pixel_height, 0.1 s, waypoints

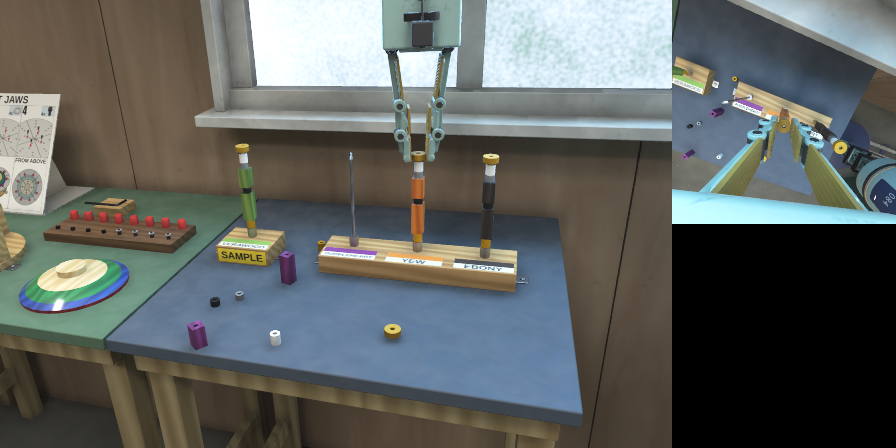R 126 281 942, 0 100 0, 100 0 -5, 25. Base. Camera 515, -2 41 91, 100 5 0

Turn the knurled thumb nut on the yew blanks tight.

R417145235500541500475 B500500500
